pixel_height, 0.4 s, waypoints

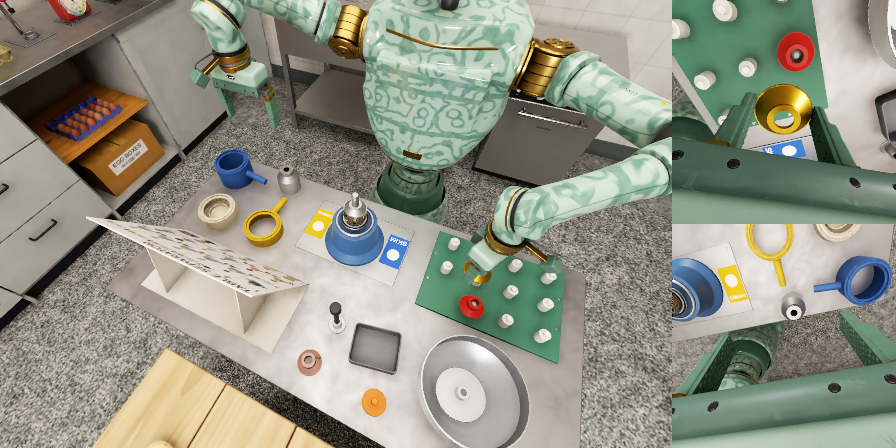R -209 433 607, 1 100 1, -90 1 43, 110. L 287 614 296, 0 100 0, -82 0 -57, 57. Base. Camera 758, -3 82 57, 100 4 0

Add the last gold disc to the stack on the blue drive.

R251115324 L424229193500500500490 B500500500
